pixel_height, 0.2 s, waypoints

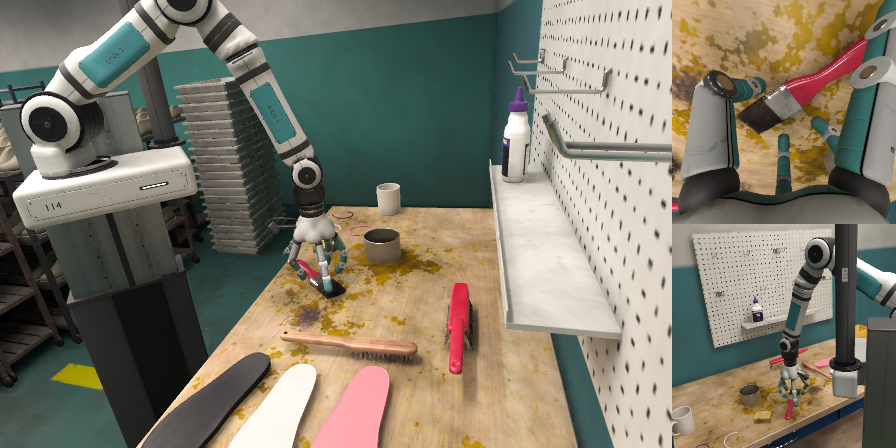R -93 504 909, 0 100 0, 86 0 51, 75, tips 0 -46 147, 112 -37 130, 27 37 146, -27 37 146, -112 -37 130. Camera 550, -4 39 92, 99 10 0

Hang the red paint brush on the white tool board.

R318269043500500500501i501500499m500500500r500500500l499500499
